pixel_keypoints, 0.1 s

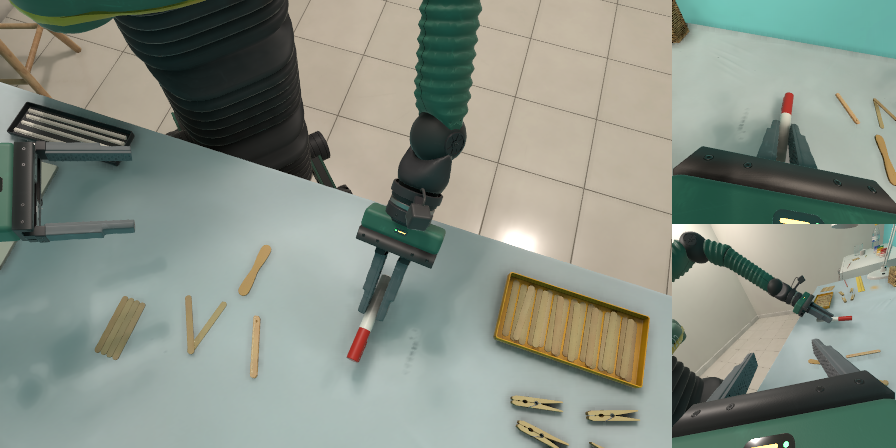R -274 -45 618, 93 -5 35, 15 95 -26, 89. L 56 122 704, -29 90 32, -91 -37 20, 16. Camera 747, -1 -38 -92

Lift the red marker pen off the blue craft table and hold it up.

R217466483321413500326519489 L569503482531607480543617483
